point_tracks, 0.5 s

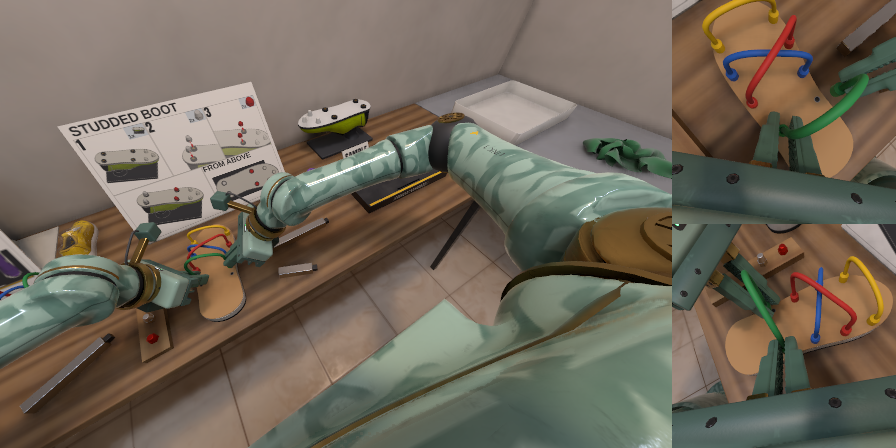R -223 74 500, -69 56 47, -22 -77 59, 5. L -292 114 499, 14 14 98, 94 29 -18, 12. Base. Camera 1328, 0 -62 -79
0: (260.2, 226.6, 0.444)
1: (229.5, 263.0, 0.492)
2: (230.0, 252.8, 0.507)
10: (144.0, 282.8, 0.382)
11: (203.4, 279.3, 0.496)
12: (190.9, 274.5, 0.502)
base: (0.000, 0.000, 0.000)

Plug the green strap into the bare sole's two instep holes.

0: (259.7, 235.4, 0.456)
1: (229.8, 266.9, 0.510)
2: (230.7, 258.8, 0.522)
10: (137.6, 285.3, 0.387)
11: (197.8, 278.1, 0.502)
12: (190.2, 275.2, 0.506)
